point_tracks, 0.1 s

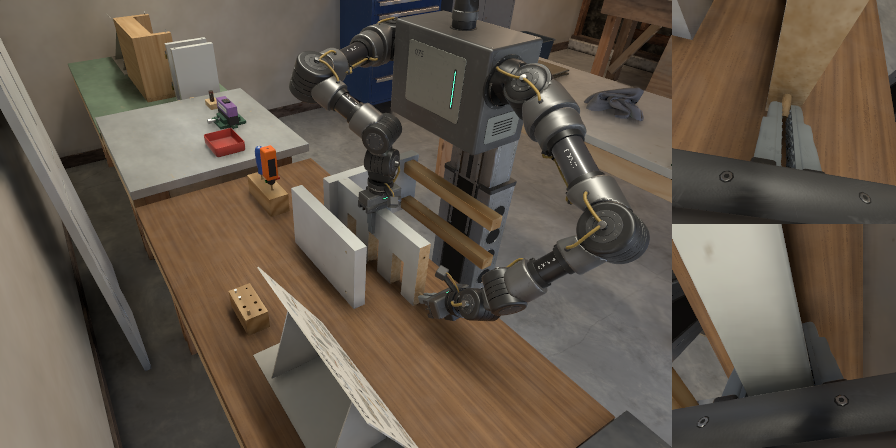R 118 6 1345, 1 81 59, -85 31 -42, 35. L 233 194 1253, -42 7 90, 85 -31 42, 6. Base. Camera 937, -1 -81 -59
0: (379.2, 188.6, 1.275)
1: (385.2, 221.9, 1.357)
2: (369.2, 228.1, 1.334)
10: (453.8, 300.8, 1.145)
11: (428.1, 295.4, 1.259)
12: (420.4, 299.2, 1.248)
base: (0.000, 0.000, 0.000)

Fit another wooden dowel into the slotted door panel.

0: (380.3, 189.3, 1.272)
1: (384.7, 223.2, 1.352)
2: (371.6, 228.3, 1.333)
10: (450.5, 298.3, 1.153)
11: (424.4, 293.3, 1.266)
12: (418.3, 296.2, 1.257)
base: (0.000, 0.000, -0.001)
